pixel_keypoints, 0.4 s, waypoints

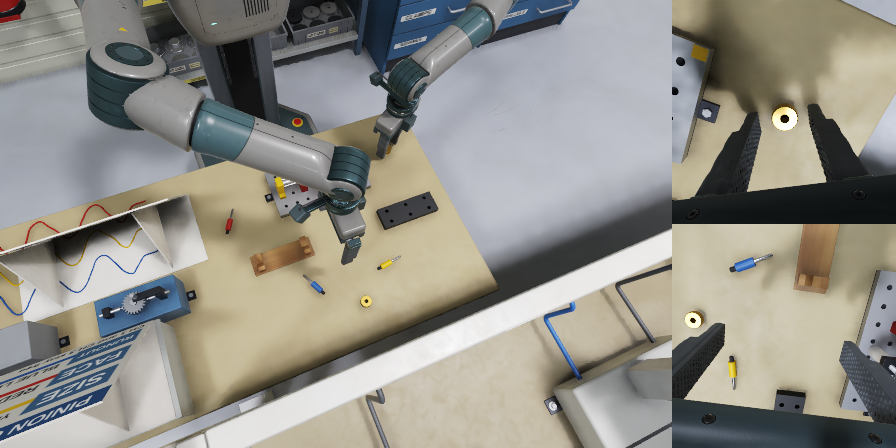R -1 18 852, -6 37 93, -37 -87 33, 122. L 143 -216 1088, -5 37 93, 62 -72 32, 51. Camera 942, 6 -38 -93

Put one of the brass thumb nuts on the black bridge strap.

R502478500 L557347509556373508542398508
